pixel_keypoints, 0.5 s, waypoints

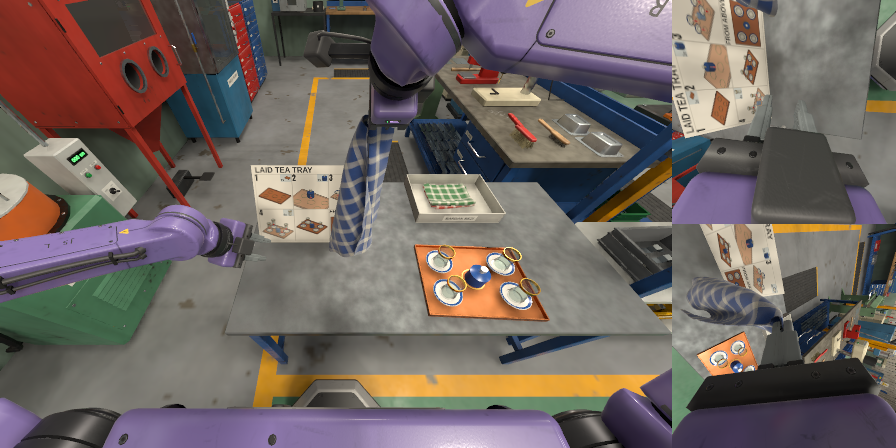R 68 -179 368, 0 -9 100, 1 -100 -9, 3. L -188 62 563, 36 22 90, -23 96 -15, 33. Base. Head 0 50. Camera 1542, 0 -64 -77

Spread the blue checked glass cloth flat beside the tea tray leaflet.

R561308628542368589542344588 L413539581452554552450524557 B500500500
